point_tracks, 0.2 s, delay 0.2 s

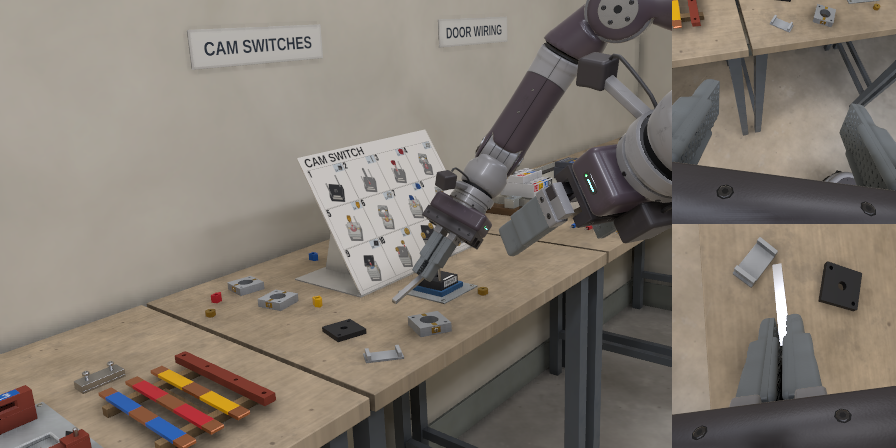R 144 75 1080, -54 84 -1, -72 -46 51, 7. L 210 4 626, -28 40 87, 92 -15 36, 94. Base. Camera 466, -8 -96 -25
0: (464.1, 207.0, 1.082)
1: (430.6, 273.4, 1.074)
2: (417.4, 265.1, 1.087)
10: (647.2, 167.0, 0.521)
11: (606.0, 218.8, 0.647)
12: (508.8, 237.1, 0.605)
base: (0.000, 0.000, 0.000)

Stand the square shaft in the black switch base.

0: (468.1, 169.6, 1.118)
1: (445.1, 236.7, 1.143)
2: (434.4, 232.5, 1.142)
10: (647.4, 167.1, 0.521)
11: (606.0, 218.9, 0.646)
12: (508.9, 237.1, 0.605)
